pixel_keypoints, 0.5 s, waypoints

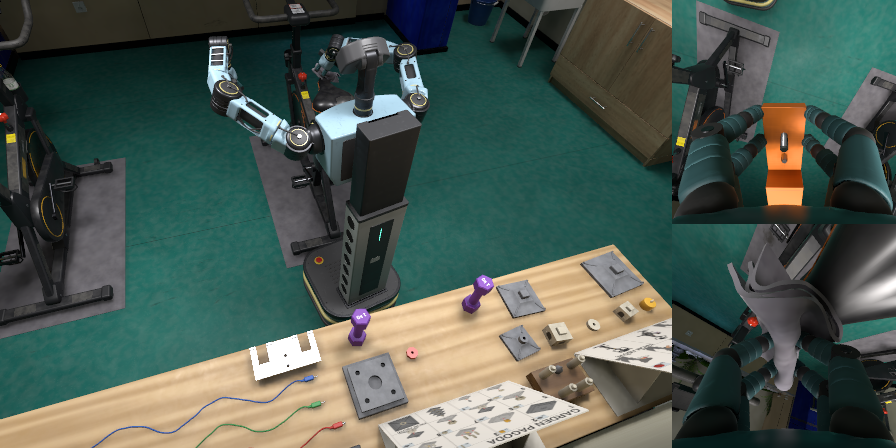R -66 -734 1901, -31 12 94, -54 79 -28, 6, tips 18 -10 129, 19 13 130, -19 10 132, -19 -10 129. L -442 -528 1655, -3 62 79, -82 44 -37, 38, tips 19 27 130, 19 -27 131, -19 -27 131, -19 28 131. Base. Camera 1206, 4 -62 -78

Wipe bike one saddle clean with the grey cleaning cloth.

R514265502502289494501291495t501521489i500465479m500464475r500531480 L390269500390311502399306499t500482495i500533486m500533486r500465485 B500499498
